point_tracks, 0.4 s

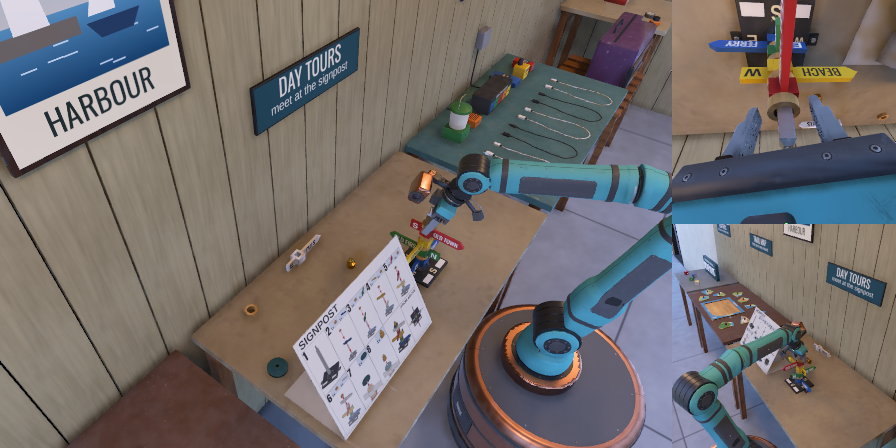R 269 -3 1462, -38 56 74, -37 64 -67, 60. Base. Camera 1203, 2 -72 -70
0: (450.9, 197.2, 1.373)
1: (431.3, 213.1, 1.489)
2: (424.7, 230.8, 1.435)
base: (0.000, 0.000, 0.000)

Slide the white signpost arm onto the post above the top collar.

0: (455.9, 191.3, 1.354)
1: (435.6, 208.0, 1.470)
2: (429.1, 225.7, 1.416)
